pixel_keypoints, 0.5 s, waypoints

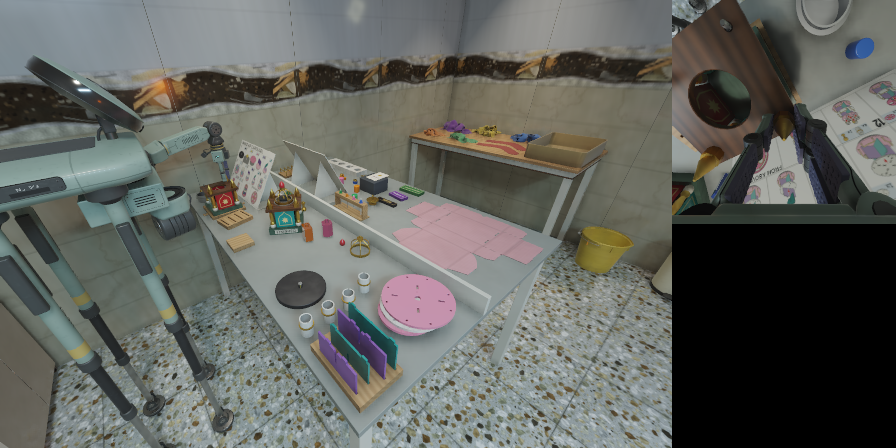R -585 -248 1475, 4 86 51, -14 -50 85, 23. Base. Camera 663, -4 -86 -51

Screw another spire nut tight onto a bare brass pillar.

R383395500386430509392427492 B500500500
